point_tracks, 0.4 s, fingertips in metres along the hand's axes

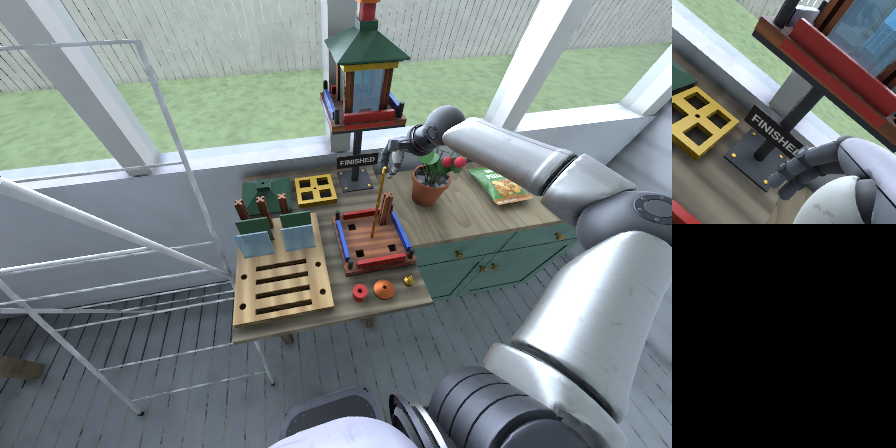R 134 -144 646, -22 64 73, -18 -76 62, 32, tips 13 17 105, 20 61 106, 6 62 105, -8 34 56. Base. Head -15 51. Camera 1440, 0 -63 -78
0: (406.1, 125.2, 0.558)
1: (389.3, 174.3, 0.630)
2: (383.3, 162.0, 0.662)
3 thumb: (0.013, 0.017, 0.105)
4 index: (0.020, 0.061, 0.106)
5 middle: (0.006, 0.062, 0.105)
6 ring: (-0.008, 0.034, 0.056)
base: (0.000, 0.000, 0.000)
head: (-0.269, 0.890)

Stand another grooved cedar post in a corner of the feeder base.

0: (355.1, 116.3, 0.545)
1: (347.8, 167.7, 0.619)
2: (343.6, 155.5, 0.651)
3 thumb: (0.013, 0.016, 0.105)
4 index: (0.020, 0.062, 0.106)
5 middle: (0.007, 0.062, 0.105)
